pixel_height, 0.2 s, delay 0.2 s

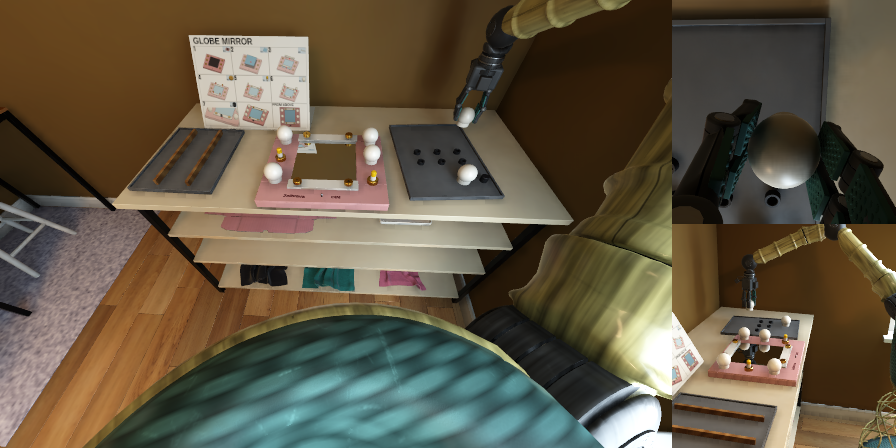R 441 410 788, 0 100 1, 96 1 -28, 48. Base. Head -19 52. Camera 521, 0 79 61, 100 0 0

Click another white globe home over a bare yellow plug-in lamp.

R453110142500500500487 B500500500 E500500
